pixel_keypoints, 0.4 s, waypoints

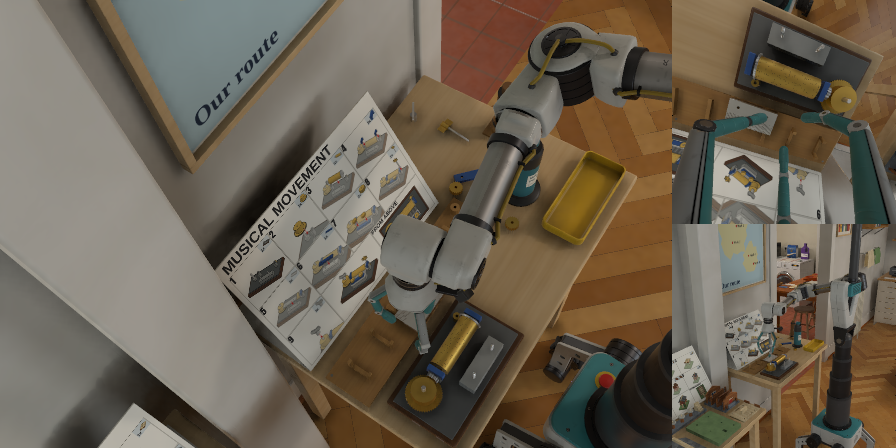R 133 172 1300, 10 48 87, -71 64 -28, 60, tips 0 -36 199, 31 18 199, -31 18 199. Base. Camera 2134, -12 -45 -88

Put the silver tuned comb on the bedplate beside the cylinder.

R571601524585614525558669519t500500500i500500500m500500500 B500500500
